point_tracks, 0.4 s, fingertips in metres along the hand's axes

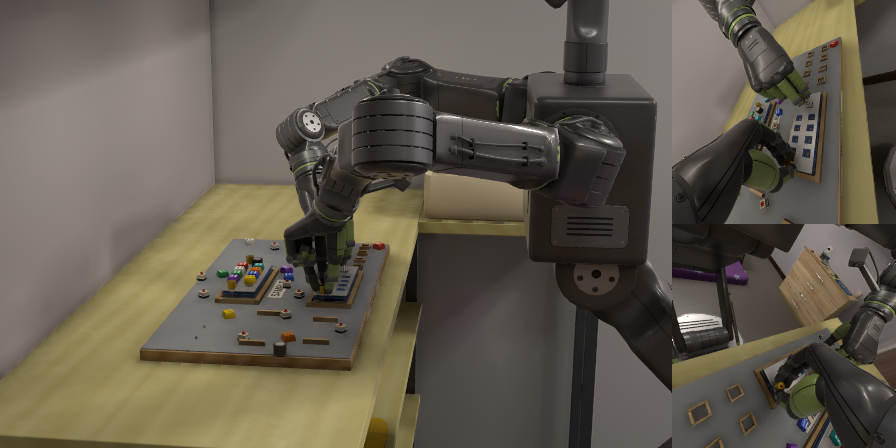R -1 55 1851, 1 96 27, 41 24 -88, 6, tips 13 36 123, 23 57 124, 6 58 124, -10 41 57, -22 41 52. L -20 91 1718, 1 97 25, 50 21 -84, 4, tips 18 -37 124, 24 -56 126, 6 -55 125, -10 -40 63, -21 -39 57. Base. Camera 581, 0 -97 -26
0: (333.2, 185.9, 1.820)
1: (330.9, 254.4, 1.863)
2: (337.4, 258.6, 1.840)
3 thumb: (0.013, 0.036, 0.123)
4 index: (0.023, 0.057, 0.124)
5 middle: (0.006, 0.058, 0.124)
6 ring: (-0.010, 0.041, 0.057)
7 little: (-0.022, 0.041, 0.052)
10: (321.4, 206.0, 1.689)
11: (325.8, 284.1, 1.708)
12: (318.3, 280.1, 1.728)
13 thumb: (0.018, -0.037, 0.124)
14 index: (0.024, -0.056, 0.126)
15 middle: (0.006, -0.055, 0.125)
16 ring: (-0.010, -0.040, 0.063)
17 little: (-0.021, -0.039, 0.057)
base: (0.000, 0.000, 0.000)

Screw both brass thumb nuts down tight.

0: (334.1, 185.8, 1.820)
1: (335.3, 254.8, 1.861)
2: (334.3, 258.3, 1.842)
3 thumb: (0.019, 0.044, 0.121)
4 index: (0.023, 0.055, 0.123)
5 middle: (0.006, 0.055, 0.123)
6 ring: (-0.010, 0.043, 0.056)
7 little: (-0.021, 0.041, 0.051)
10: (321.2, 206.0, 1.688)
11: (322.0, 284.0, 1.709)
12: (321.7, 280.0, 1.728)
13 thumb: (0.015, -0.045, 0.121)
14 index: (0.022, -0.048, 0.123)
15 middle: (0.006, -0.052, 0.124)
16 ring: (-0.010, -0.040, 0.059)
17 little: (-0.021, -0.039, 0.054)
